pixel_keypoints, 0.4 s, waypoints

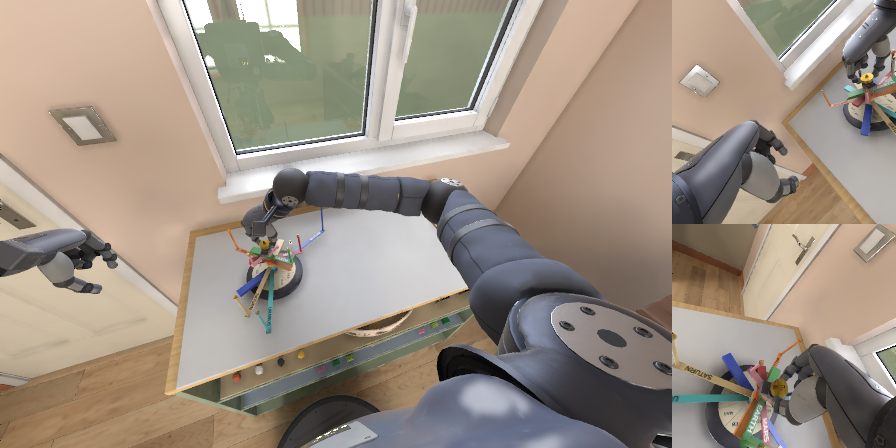R -189 49 594, 1 70 72, -95 -23 23, 11, tips 14 28 124, 15 65 125, 7 44 67, -10 40 60, -21 40 54. L -423 91 405, 0 68 73, 11 73 -68, 20, tips 15 -22 125, 15 -72 126, 6 -43 74, -10 -40 66, -21 -39 60. Base. Head -26 46. Camera 624, 0 -70 -72

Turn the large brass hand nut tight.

R416476496429530492427523501t503509498i502489497m500501496r500501497l500502497 L201509498259592494273559503t500501500i500500500m500500500r500500500l500500500 B500500500 E499500
